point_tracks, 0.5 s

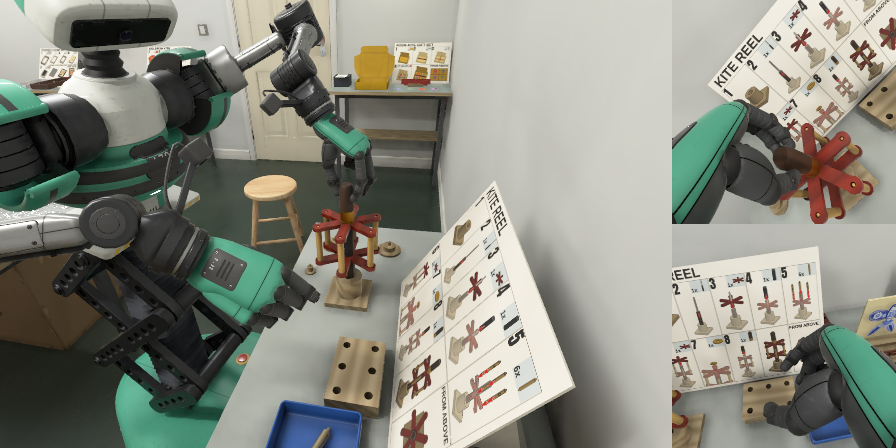R -54 84 484, 41 36 84, 80 30 -52, 24, tips 15 20 124, 15 74 126, 6 43 74, -10 40 66, -22 39 60. L 19 -60 674, 2 85 53, -90 -22 38, 19, tips 15 -30 124, 23 -65 125, 6 -63 125, -10 -41 57, -22 -41 51. Base. Camera 549, -3 -85 -52
0: (237.0, 261.6, 0.383)
1: (282.2, 280.1, 0.495)
2: (307.1, 293.1, 0.473)
3: (0.015, 0.020, 0.124)
4: (0.015, 0.074, 0.126)
5: (0.006, 0.043, 0.074)
6: (-0.010, 0.040, 0.066)
7: (-0.022, 0.039, 0.060)
10: (345.2, 125.8, 0.610)
11: (335.9, 188.3, 0.682)
12: (355.4, 192.2, 0.667)
13: (0.015, -0.030, 0.124)
14: (0.023, -0.065, 0.125)
15: (0.006, -0.063, 0.125)
16: (-0.010, -0.041, 0.057)
17: (-0.022, -0.041, 0.051)
base: (0.000, 0.000, 0.000)

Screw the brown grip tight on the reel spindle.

0: (236.9, 261.6, 0.383)
1: (282.1, 280.1, 0.495)
2: (307.1, 293.1, 0.472)
6: (-0.010, 0.040, 0.065)
7: (-0.021, 0.039, 0.060)
10: (346.5, 126.2, 0.610)
11: (345.8, 187.9, 0.683)
12: (348.2, 193.8, 0.662)
13: (0.015, -0.043, 0.120)
14: (0.023, -0.057, 0.124)
15: (0.006, -0.059, 0.124)
16: (-0.011, -0.043, 0.056)
17: (-0.021, -0.041, 0.052)
